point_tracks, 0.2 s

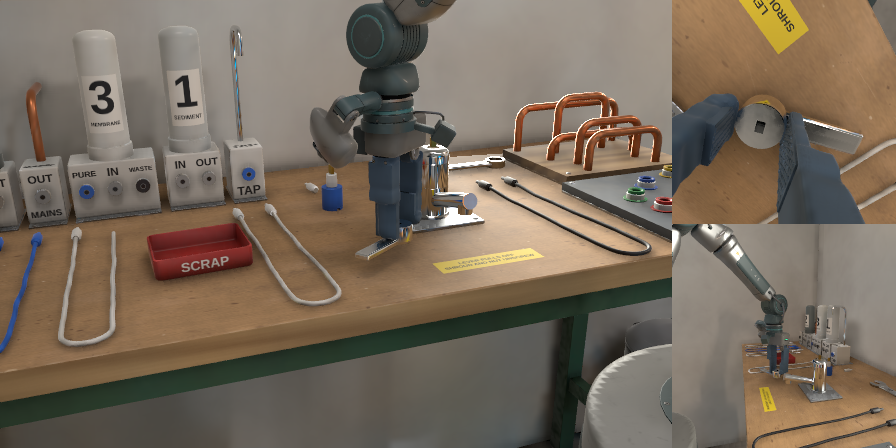R 72 5 871, 4 94 34, -59 30 -75, 38. Camera 360, -3 -94 -35
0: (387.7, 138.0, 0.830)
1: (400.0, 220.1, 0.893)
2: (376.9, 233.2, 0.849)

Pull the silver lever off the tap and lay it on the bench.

0: (386.2, 153.0, 0.836)
1: (396.1, 234.5, 0.895)
2: (378.2, 246.1, 0.859)
